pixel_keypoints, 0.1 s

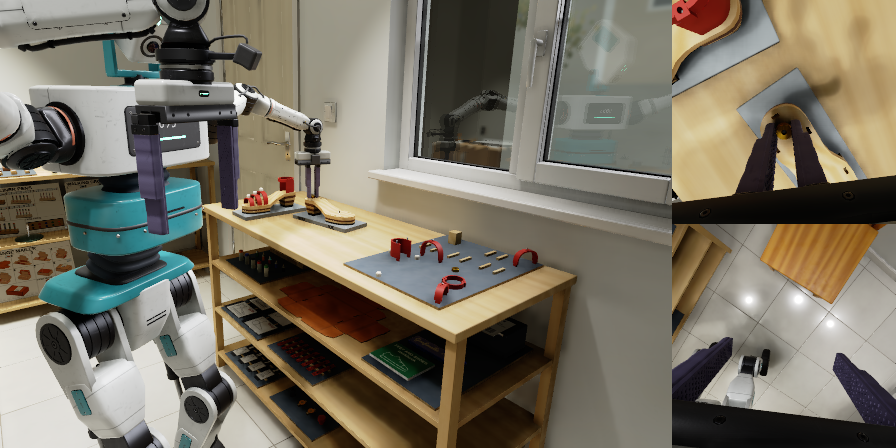R -185 -17 603, -1 96 28, -41 25 -88, 128. L -90 -114 1746, -1 96 28, 94 -9 34, 19. Base. Camera 472, 1 -96 -28

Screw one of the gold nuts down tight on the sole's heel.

R355343500 L476409500479455496473454505 B500500500
